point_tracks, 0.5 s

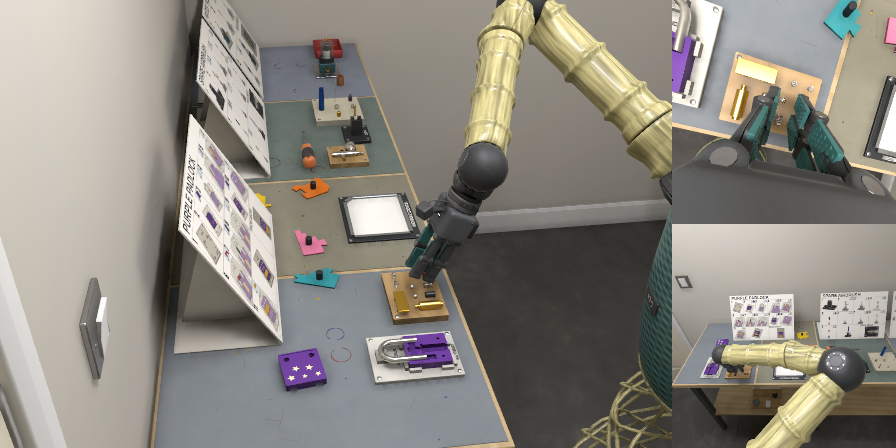R 165 81 1424, -40 78 47, -12 -56 82, 22. Base. Camera 930, -1 -83 -56
0: (451.9, 215.9, 1.368)
1: (424.1, 272.2, 1.407)
2: (419.4, 259.0, 1.442)
base: (0.000, 0.000, 0.000)

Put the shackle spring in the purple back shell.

0: (451.4, 221.5, 1.376)
1: (423.1, 276.2, 1.418)
2: (419.1, 264.9, 1.447)
